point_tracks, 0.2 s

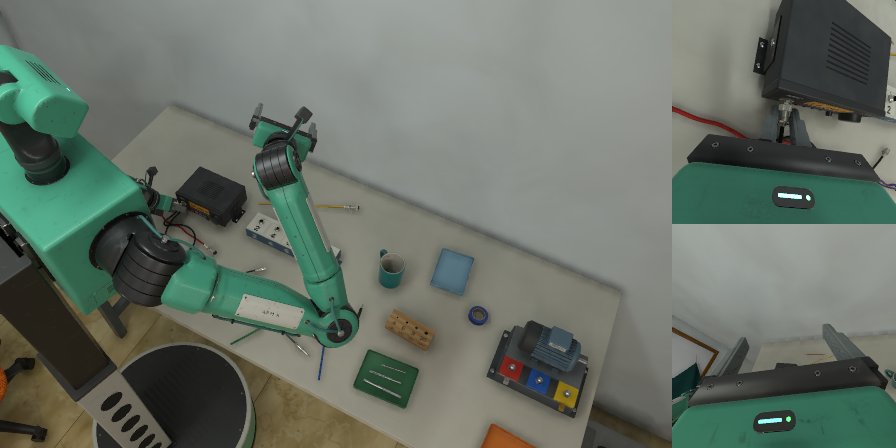R -109 -228 1242, 0 -58 81, 92 31 22, 110. L -530 -53 1936, 47 20 86, 84 18 -50, 17. Base. Camera 2388, 2 -59 -81
0: (280.4, 144.1, 1.144)
1: (256.4, 107.6, 1.227)
2: (312.8, 128.6, 1.256)
10: (152.3, 199.1, 1.833)
11: (182.6, 208.3, 1.926)
12: (174.9, 206.5, 1.945)
base: (0.000, 0.000, 0.000)

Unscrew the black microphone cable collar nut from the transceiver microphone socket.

0: (280.8, 144.0, 1.145)
1: (256.8, 107.4, 1.228)
2: (313.2, 128.5, 1.256)
10: (146.4, 198.9, 1.855)
11: (181.5, 206.9, 1.925)
12: (177.1, 207.8, 1.946)
